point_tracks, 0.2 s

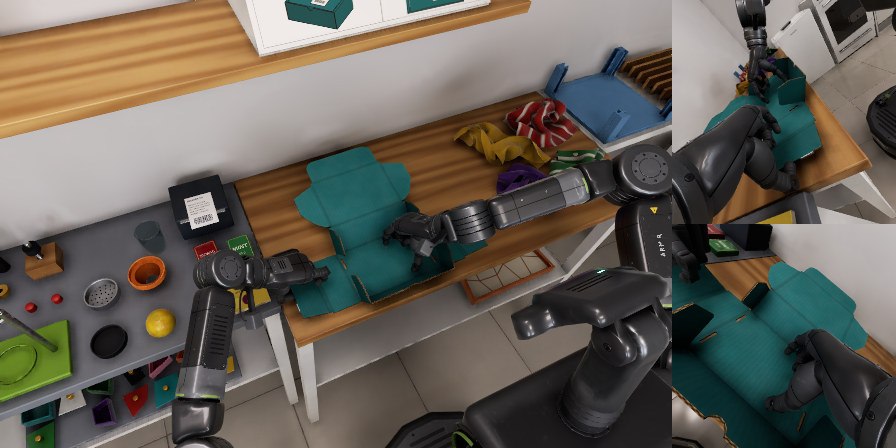R 144 67 965, -14 67 73, -64 -63 44, 53, tips 14 -1 124, 14 90 125, 6 44 73, -10 41 65, -21 40 59. L -62 140 897, 21 49 85, -88 47 -6, 31, tips 16 -14 108, 16 -77 107, 6 -44 75, -10 -40 66, -22 -39 60. Base. Camera 833, 1 -59 -81
0: (413.3, 216.6, 0.877)
1: (410.1, 263.2, 0.949)
2: (387.4, 242.1, 0.981)
3: (0.014, -0.001, 0.124)
4: (0.014, 0.090, 0.125)
5: (0.006, 0.044, 0.073)
6: (-0.010, 0.041, 0.065)
7: (-0.021, 0.040, 0.059)
10: (288.5, 266.6, 0.796)
11: (294.7, 295.4, 0.896)
12: (316.3, 283.8, 0.899)
13: (0.016, -0.014, 0.108)
14: (0.016, -0.077, 0.107)
15: (0.006, -0.044, 0.075)
16: (-0.010, -0.040, 0.066)
17: (-0.022, -0.039, 0.060)
base: (0.000, 0.000, 0.000)

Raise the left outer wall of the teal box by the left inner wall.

0: (413.1, 220.6, 0.886)
1: (409.5, 266.0, 0.959)
2: (387.7, 245.5, 0.990)
3: (0.015, 0.002, 0.124)
4: (0.015, 0.091, 0.126)
6: (-0.010, 0.041, 0.064)
10: (282.0, 265.7, 0.784)
11: (300.2, 289.8, 0.887)
12: (318.6, 277.9, 0.882)
13: (0.016, -0.018, 0.105)
16: (-0.010, -0.041, 0.066)
17: (-0.021, -0.039, 0.060)
base: (0.000, 0.000, -0.001)
